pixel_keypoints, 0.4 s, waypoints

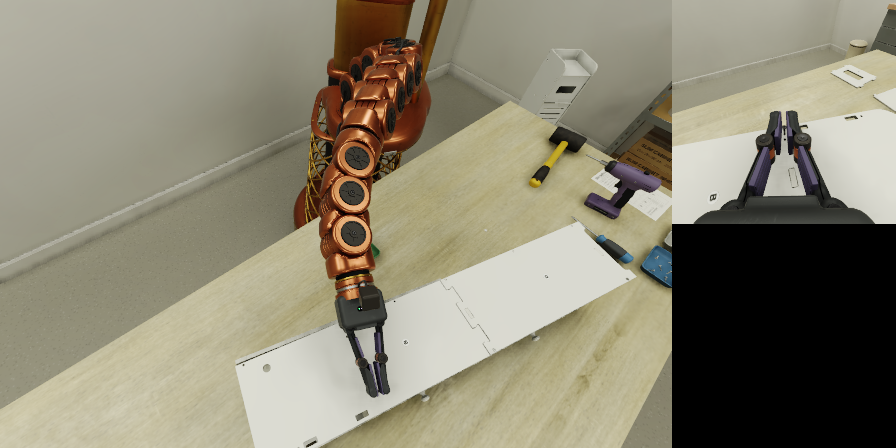R 60 238 474, 20 94 -29, -97 15 -18, 5. Camera 1475, 6 -58 -81

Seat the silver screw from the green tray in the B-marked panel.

R522619507546737506533742508
